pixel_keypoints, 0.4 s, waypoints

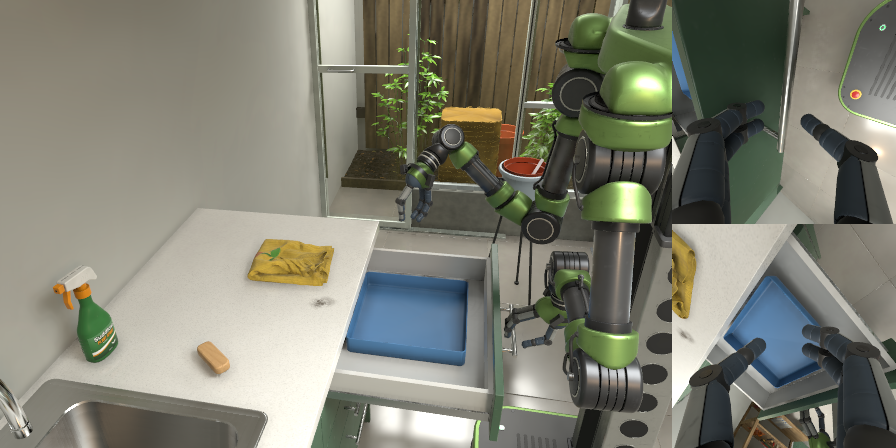R 208 -24 1537, -21 93 32, 78 -4 63, 40, tips 0 -29 146, 12 28 147, -12 28 147. L 456 281 1360, -56 63 53, 79 59 14, 40, tips 0 27 145, 12 -30 147, -12 -30 147. Base. Camera 994, -5 -87 -50

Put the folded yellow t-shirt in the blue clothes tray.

R583425500566486502579485498t500499500i500500500m500500500 L722623495692672495677653495t500500500i500503499m500504499 B500500500
